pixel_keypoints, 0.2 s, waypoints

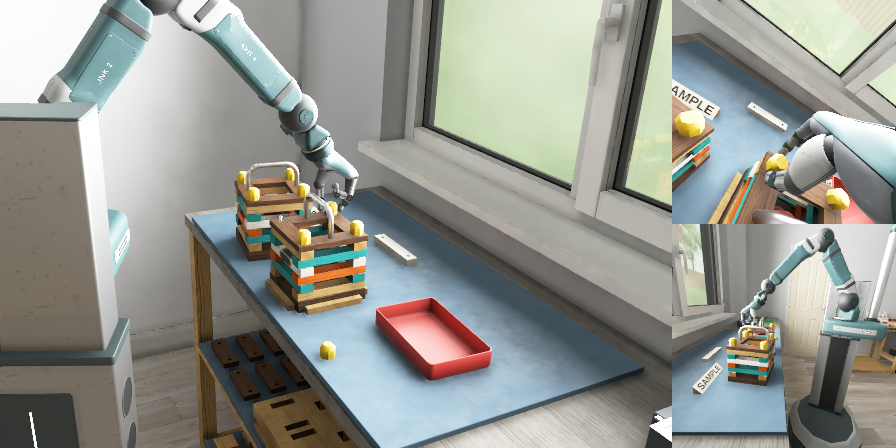R -8 -39 1506, -18 88 44, 93 1 36, 15, tips 16 25 125, 15 66 126, 7 43 70. Base. Camera 714, 3 -92 -38

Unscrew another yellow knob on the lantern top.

R505401487490471502500472496t499508499i500495499m500501505 B500500500
